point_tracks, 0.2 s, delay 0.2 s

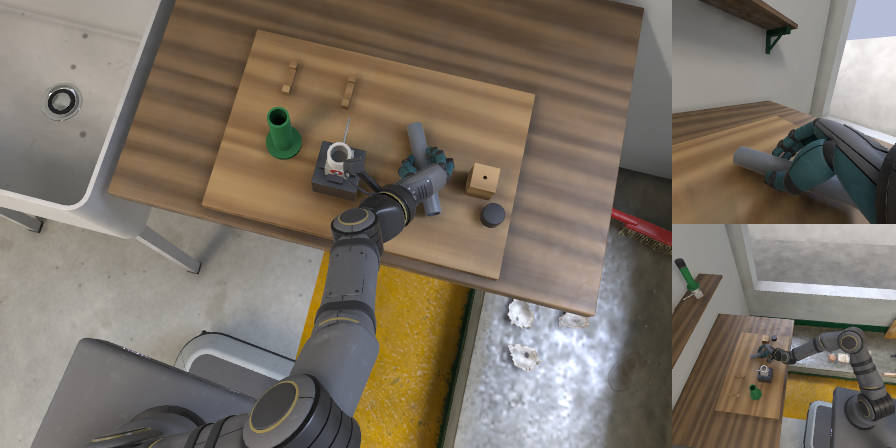R 136 -103 966, 4 -49 87, 97 -18 -14, 19, tips 13 21 105, 21 52 105, 5 55 105. Base. Camera 961, 0 -23 -97
0: (429.1, 191.2, 0.861)
1: (409.4, 159.6, 0.968)
2: (434.3, 154.8, 0.963)
3: (0.013, 0.021, 0.105)
4: (0.021, 0.052, 0.105)
5: (0.005, 0.055, 0.105)
base: (0.000, 0.000, 0.000)

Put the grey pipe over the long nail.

0: (421.2, 174.4, 0.813)
1: (408.7, 148.3, 0.923)
2: (423.3, 142.0, 0.918)
3: (0.014, 0.031, 0.103)
4: (0.019, 0.047, 0.104)
5: (0.005, 0.051, 0.104)
